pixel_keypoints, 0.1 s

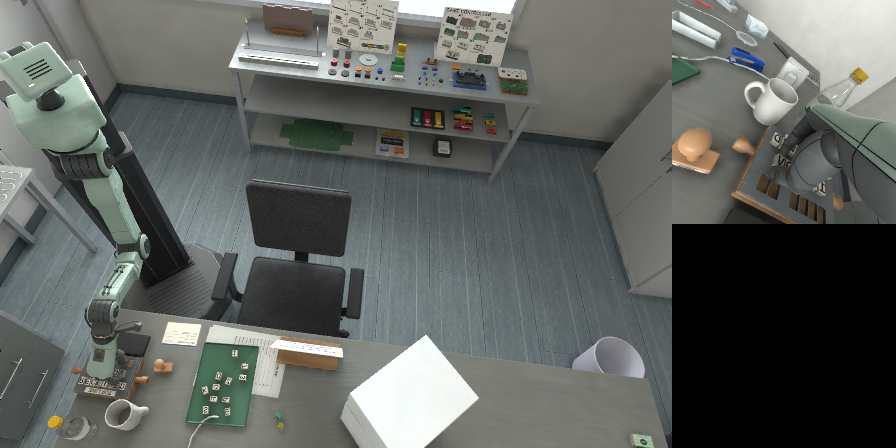R -721 495 1357, -5 55 84, -17 82 -55, 9, tips 20 37 148, 21 76 150, 8 54 76, -14 52 68. Base. Camera 1500, 5 -55 -84

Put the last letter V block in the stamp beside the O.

R270704499288709501282726497t500499500i500501500m500499501r500499500 B500500500
